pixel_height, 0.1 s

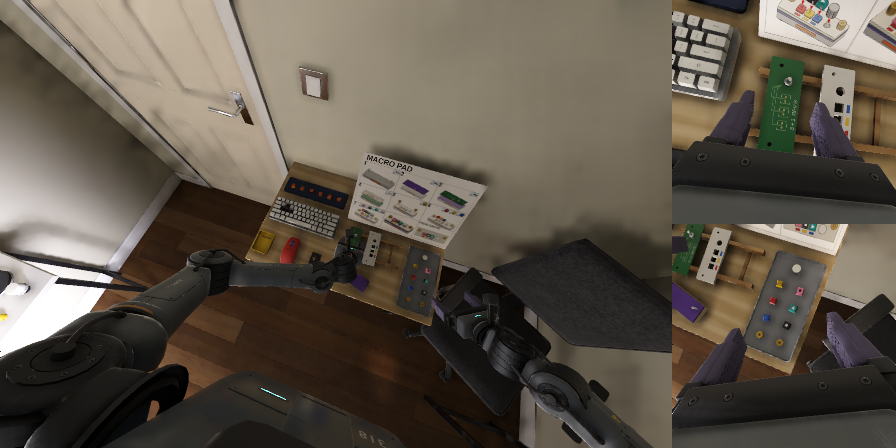R 350 715 31, -11 81 58, 98 0 19, 94. L 64 836 245, 18 77 61, 96 0 -29, 66. Base. Camera 901, 0 93 36, 100 0 0

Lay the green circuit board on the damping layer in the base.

R451299187 L352240048499500499500 B500500500
